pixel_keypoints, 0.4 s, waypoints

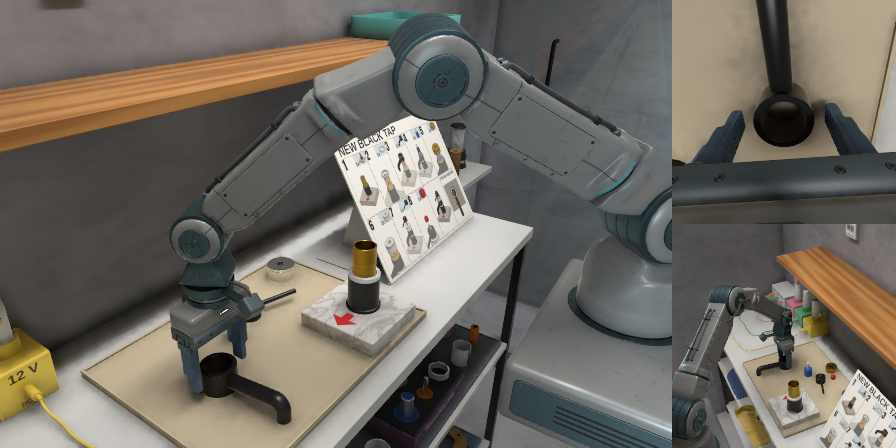R -175 211 796, -1 90 43, -57 35 -74, 79. Base. Camera 1378, 0 -90 -43

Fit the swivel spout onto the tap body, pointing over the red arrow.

R376624510 B500500500
